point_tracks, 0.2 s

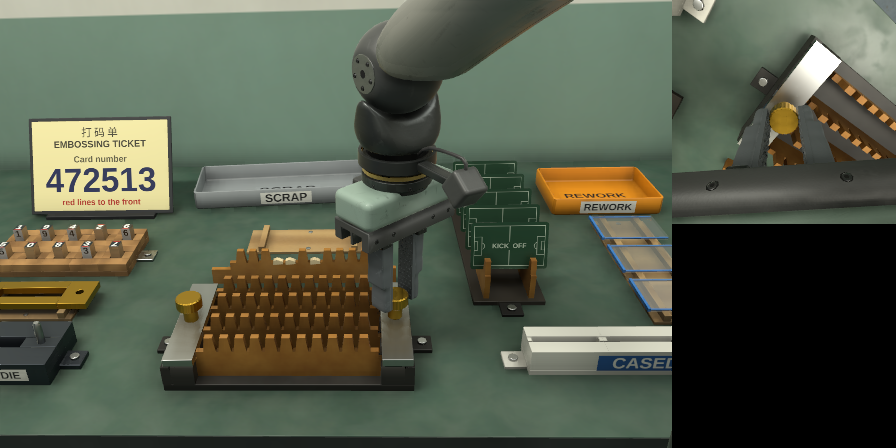R 59 66 666, 3 89 46, -77 32 -55, 25. Camera 1239, -3 -88 -47
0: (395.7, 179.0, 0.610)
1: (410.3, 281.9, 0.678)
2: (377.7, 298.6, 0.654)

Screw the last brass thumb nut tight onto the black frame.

0: (395.8, 180.9, 0.611)
1: (415.5, 280.8, 0.683)
2: (372.1, 303.2, 0.650)
